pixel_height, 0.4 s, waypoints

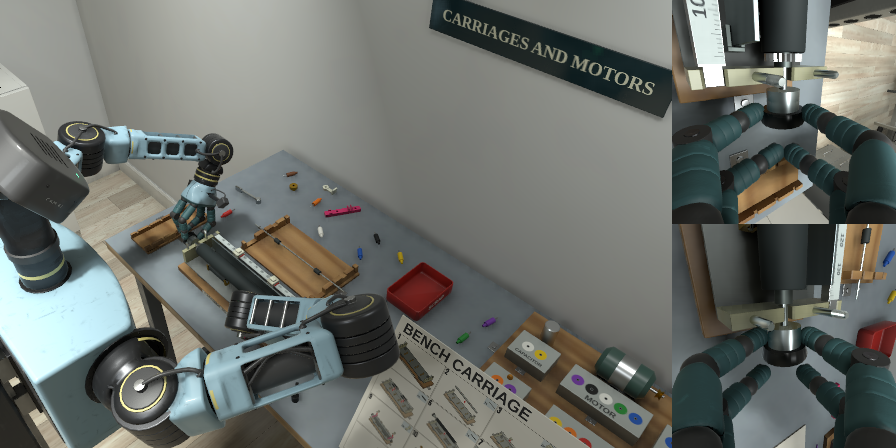R -61 967 754, 34 81 47, 58 -58 57, 24, tips 19 -20 131, 19 20 132, -19 19 131, -19 -20 131. L -342 962 1046, -34 81 -47, -58 -58 -58, 28, tips 19 21 130, 19 -23 131, -19 -7 126, -19 7 126. Base. Camera 1039, 2 66 75, 100 -3 0

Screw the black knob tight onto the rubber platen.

R295329071490500509483t500512496i500482493m500484494r500517494 L186232074509501492485t499490497i496517495m500501499r500499499 B500500500
